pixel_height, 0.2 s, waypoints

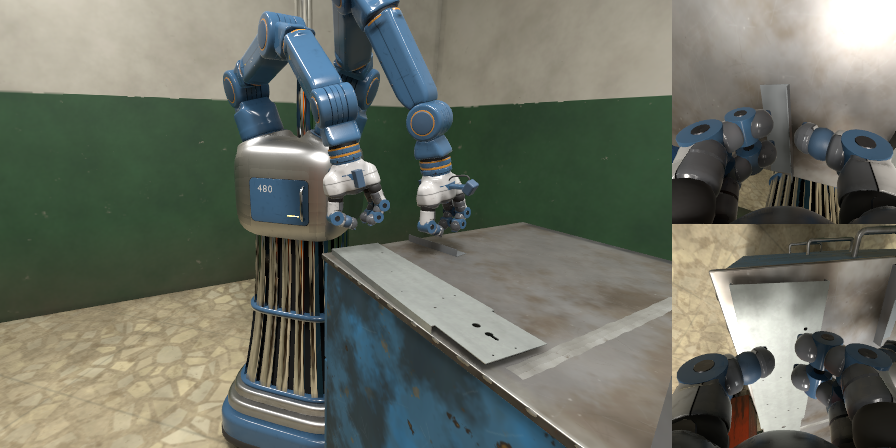R 48 177 686, 24 97 0, 91 -23 34, 14, tips 0 -19 108, 15 18 109, -15 17 109. L 225 201 727, 22 98 3, -79 20 -58, 15, tips 0 20 108, 15 -17 109, -15 -17 109. Camera 257, 0 26 97, 100 -1 0

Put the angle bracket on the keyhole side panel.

R363219079500498500499t500500500i500500500m500500500 L446226065486507501501t500499500i500500500m500501500
